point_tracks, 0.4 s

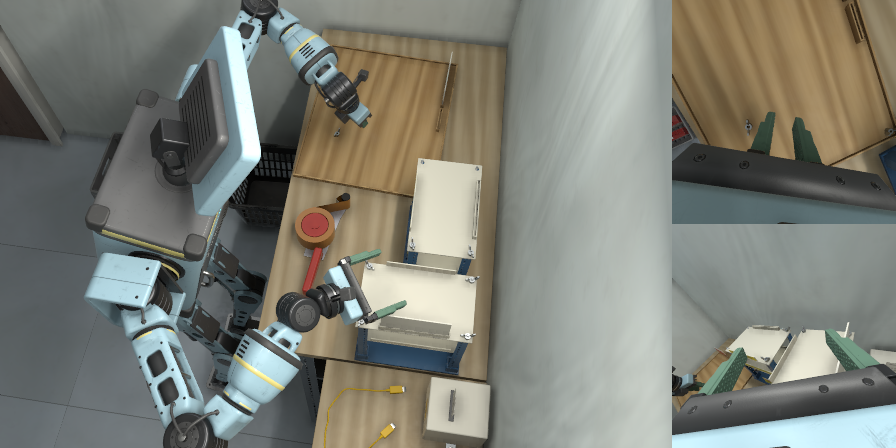R 106 114 1482, 87 -27 42, 41 86 -30, 110. L 67 -296 2034, 28 23 93, 67 65 -37, 26. Base. Camera 1778, -2 -46 -89
0: (336.0, 296.6, 1.432)
1: (372.7, 250.9, 1.501)
2: (400.0, 306.3, 1.463)
10: (347.3, 102.3, 1.922)
11: (364.1, 123.5, 2.025)
12: (353.2, 113.9, 2.042)
base: (0.000, 0.000, 0.000)

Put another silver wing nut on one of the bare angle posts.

0: (335.9, 296.7, 1.432)
1: (372.6, 251.0, 1.501)
2: (399.9, 306.3, 1.463)
10: (325.2, 107.5, 1.968)
11: (341.8, 125.5, 2.076)
12: (329.3, 118.0, 2.089)
